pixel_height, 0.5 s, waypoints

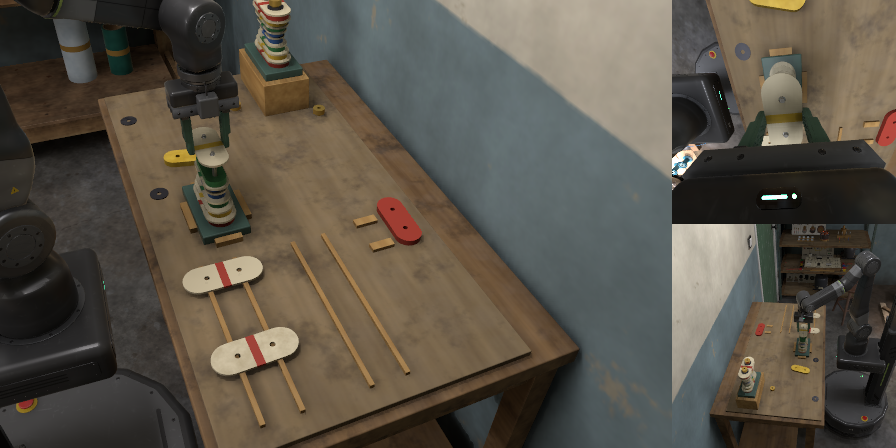R -199 650 928, 0 100 0, 92 0 40, 51. Camera 823, 3 67 74, 100 -4 0

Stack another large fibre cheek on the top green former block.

R209159136500500500487
